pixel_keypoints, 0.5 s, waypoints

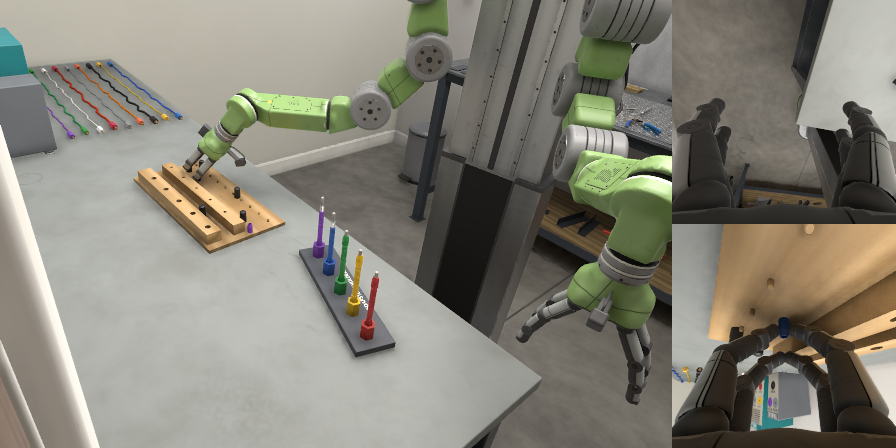R -386 -148 1334, -66 54 52, -23 51 -83, 8, tips 18 -11 147, 18 12 147, -18 7 146, -18 -5 146. L 338 182 677, -8 84 54, -76 -40 51, 126, tips 18 74 147, 18 -74 147, -18 -74 147, -18 74 147. Base. Camera 670, 8 -84 -54

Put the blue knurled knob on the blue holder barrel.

R382375499360415496357419502t500506498i500490497m500493497r500507497 L774596500691654500797740500 B500500500
